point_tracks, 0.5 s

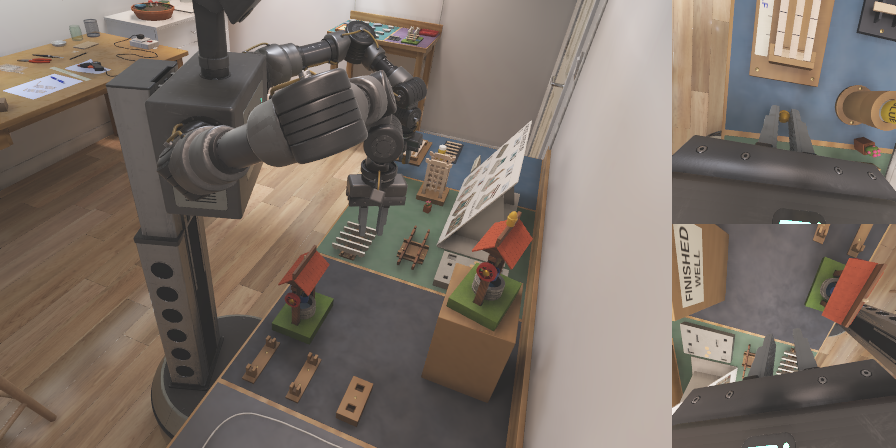R 73 10 949, -6 80 60, -99 3 -14, 26. L 246 -234 1637, 9 58 81, 89 31 -33, 15. Base. Camera 823, 6 -80 -60
0: (376.6, 178.5, 0.877)
1: (380.7, 227.5, 0.952)
2: (359.2, 228.2, 0.946)
10: (404.3, 133.1, 1.541)
11: (407.9, 159.2, 1.632)
12: (398.8, 156.7, 1.643)
base: (0.000, 0.000, 0.000)

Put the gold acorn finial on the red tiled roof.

0: (376.3, 178.5, 0.877)
1: (380.5, 227.6, 0.952)
2: (359.0, 228.3, 0.946)
10: (406.3, 114.9, 1.429)
11: (405.2, 143.0, 1.526)
12: (396.7, 142.2, 1.528)
